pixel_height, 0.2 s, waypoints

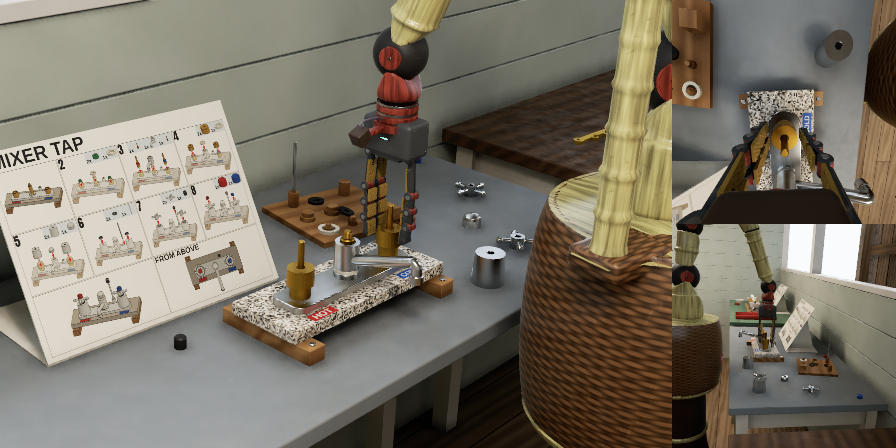R 115 700 1605, 0 100 0, 74 0 -67, 48. Base. Camera 810, 2 40 92, 100 -4 0

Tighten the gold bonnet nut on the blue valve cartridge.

R389224110500443500500 B500500500
